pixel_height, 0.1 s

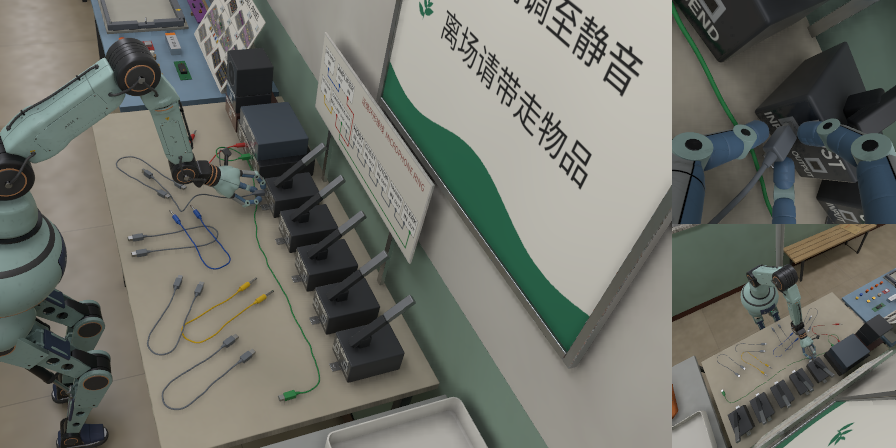R -62 1314 1494, 79 53 31, 56 -42 -71, 28, tips 0 -22 147, 18 11 146, -19 11 147. Base. Camera 1358, 9 69 72, 99 -13 0

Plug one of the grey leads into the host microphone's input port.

R256190045500500500494t500506500i496498501m505497500 B500500500
